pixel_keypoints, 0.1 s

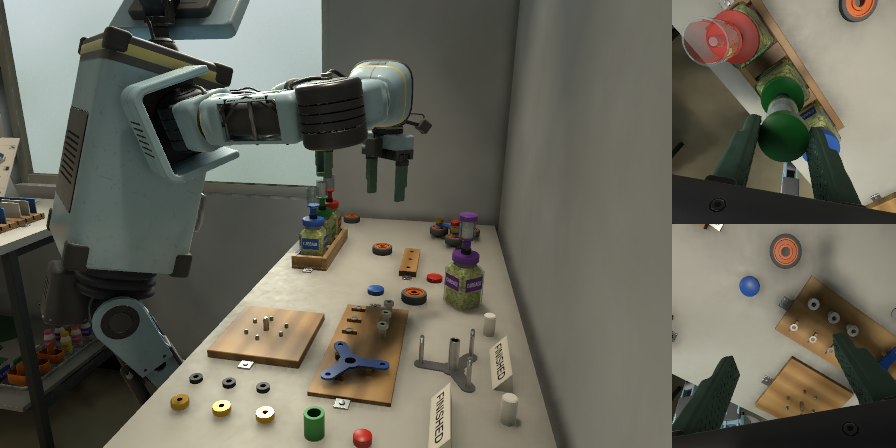R 103 -68 1041, -1 96 29, 56 24 -79, 80. L -34 -144 1397, 0 96 28, 48 24 -84, 39. Base. Camera 494, 0 -96 -28

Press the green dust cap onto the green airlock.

R550364500 L486359496491426503483421496 B500500500
